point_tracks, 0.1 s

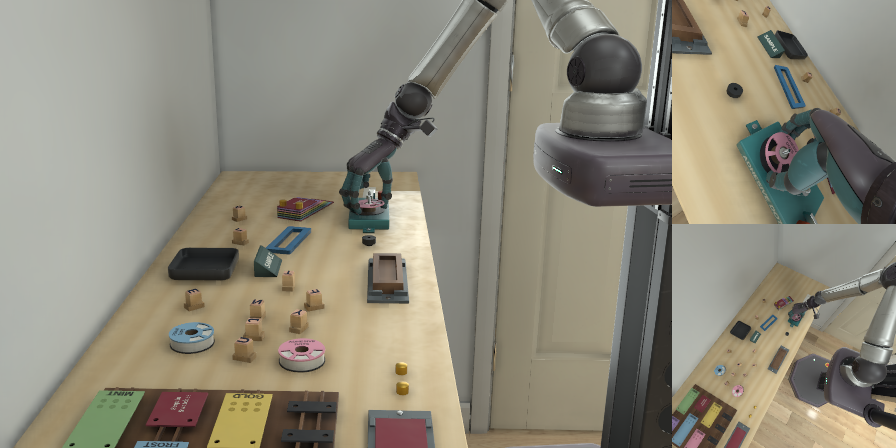R 70 -40 1615, 1 95 32, -89 16 -43, 51, tips 15 13 124, 24 79 125, 6 79 125, -10 40 63, -21 39 57. Base. Camera 516, -1 -95 -32
0: (368.5, 147.7, 1.576)
1: (383.0, 201.5, 1.630)
2: (353.4, 206.5, 1.600)
3: (0.015, 0.013, 0.124)
4: (0.024, 0.079, 0.125)
5: (0.006, 0.079, 0.125)
6: (-0.010, 0.040, 0.063)
7: (-0.021, 0.039, 0.057)
base: (0.000, 0.000, 0.000)

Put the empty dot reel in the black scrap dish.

0: (368.6, 145.6, 1.576)
1: (380.1, 200.0, 1.626)
2: (356.6, 203.9, 1.602)
3: (0.016, 0.024, 0.123)
4: (0.023, 0.072, 0.124)
5: (0.006, 0.071, 0.123)
6: (-0.010, 0.040, 0.061)
7: (-0.020, 0.040, 0.055)
